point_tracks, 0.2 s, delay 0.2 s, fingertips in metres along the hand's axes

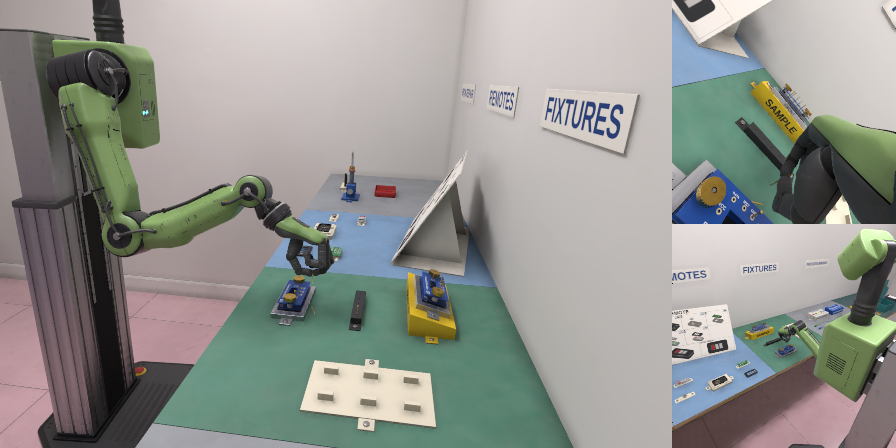R -46 115 941, 10 99 6, 99 -9 -7, 0, tips 17 37 106, 19 51 108, 6 43 72, -10 40 63. Base. Camera 475, 4 -95 -31
0: (307.3, 220.9, 0.934)
1: (308.5, 277.6, 0.942)
2: (317.8, 276.8, 0.941)
3 thumb: (0.017, 0.037, 0.106)
4 index: (0.019, 0.051, 0.108)
5 middle: (0.006, 0.043, 0.072)
6 ring: (-0.010, 0.040, 0.063)
base: (0.000, 0.000, 0.000)

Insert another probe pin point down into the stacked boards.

0: (297.2, 227.5, 0.945)
1: (297.5, 283.1, 0.956)
2: (306.7, 282.6, 0.955)
3 thumb: (0.017, 0.039, 0.105)
4 index: (0.019, 0.051, 0.107)
5 middle: (0.006, 0.043, 0.071)
